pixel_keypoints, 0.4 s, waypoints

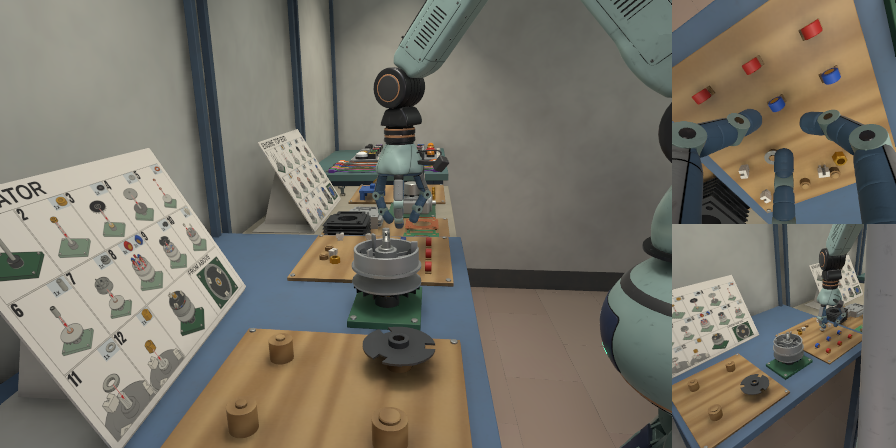R 128 -12 953, 4 96 27, -94 13 -32, 36, tips 0 -30 147, 21 12 147, -21 12 147. Base. Camera 342, -4 -96 -27

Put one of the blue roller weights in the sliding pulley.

R565419578575499573557503579t500510499i495497498m505497498
